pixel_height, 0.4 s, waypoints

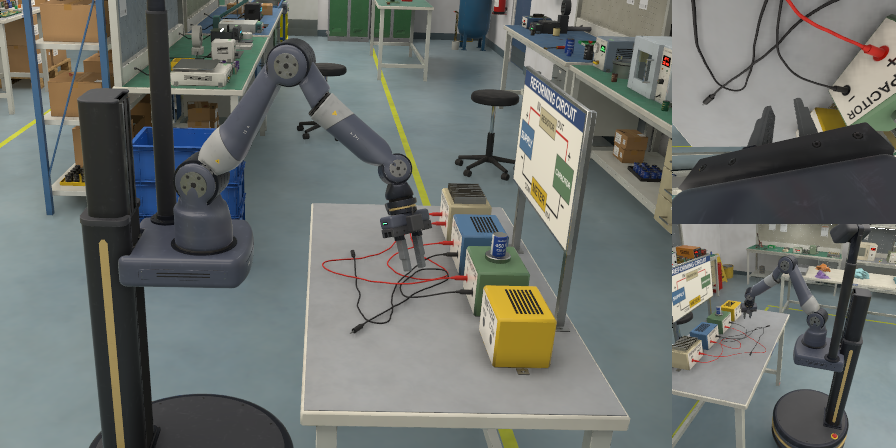R 201 738 1635, 23 92 -33, 83 -1 55, 30. Base. Camera 853, 1 37 93, 100 -3 0

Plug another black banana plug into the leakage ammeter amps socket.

R394272111501550501500 B500500500
